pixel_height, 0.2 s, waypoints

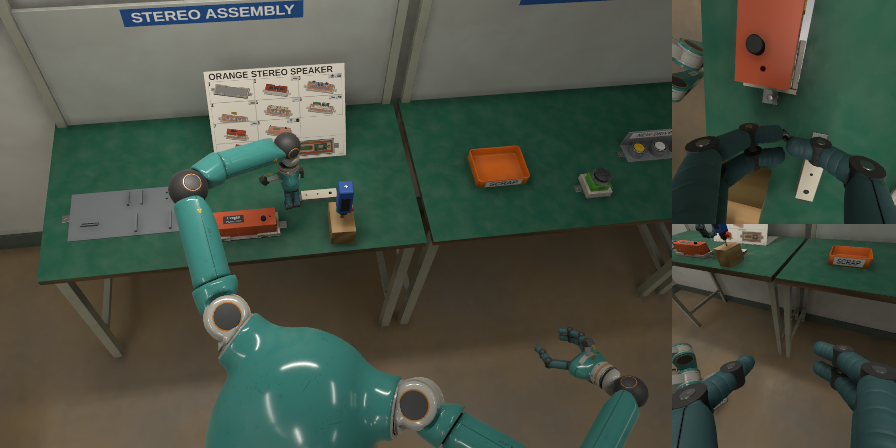R 629 1463 540, -42 58 70, 85 0 52, 62, tips 0 -40 145, 12 39 147, -12 39 147. L -58 1515 984, 2 99 -10, -25 10 96, 1, tips 0 11 129, 12 -9 131, -12 -6 130. Base. Camera 1591, 4 86 51, 100 -5 0

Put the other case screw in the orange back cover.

R551342128500500500501t500500500i500500500m500500500 L282204079500482500499t500499499i500503498m500500500 B500500500
